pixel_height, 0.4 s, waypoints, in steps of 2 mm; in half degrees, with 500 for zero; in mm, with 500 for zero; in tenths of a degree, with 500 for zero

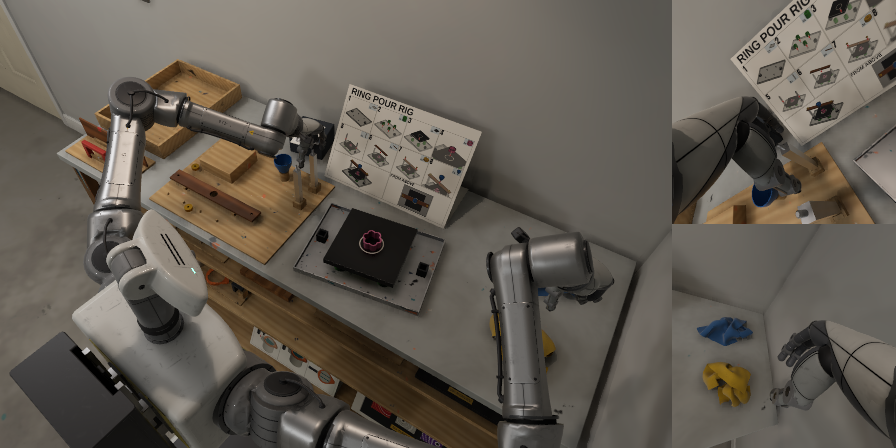R 422 800 486, 0 100 0, 92 0 40, 46, tips 14 20 134, 25 82 135, 6 82 135, -11 43 71. L -73 985 1083, 0 100 0, -55 0 -84, 54, tips 11 -2 134, 17 -98 136, 7 -47 80, -11 -43 71. Base. Camera 2002, 0 77 64, 100 0 0

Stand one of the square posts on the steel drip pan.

R564297601500500500501t500500500i500499501m500500500r500500500 L312157504500501500480t503485500i500514500m500500500r500500500 B500500499
